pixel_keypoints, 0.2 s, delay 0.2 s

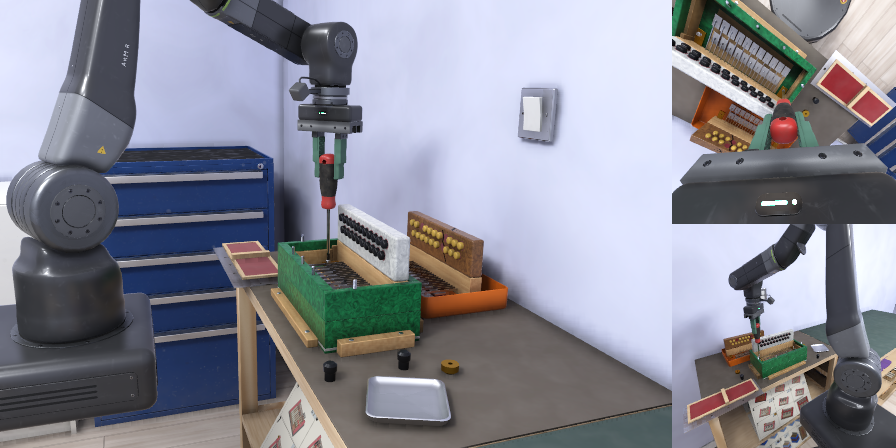R -13 -97 1087, -2 97 23, -85 -13 50, 31. Base. Camera 387, 1 -97 -23

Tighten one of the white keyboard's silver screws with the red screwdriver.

R494318498503417501483415496
